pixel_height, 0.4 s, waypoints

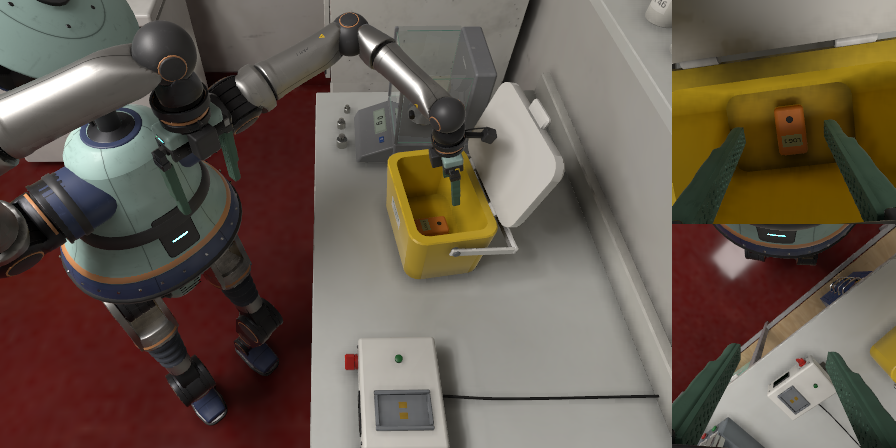R -189 546 470, 0 100 0, 70 0 72, 80. L 262 850 736, 22 97 5, 11 3 -99, 74. Camera 1030, 0 80 60, 100 0 0

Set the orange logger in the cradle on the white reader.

R209188484 L443208098498496500506
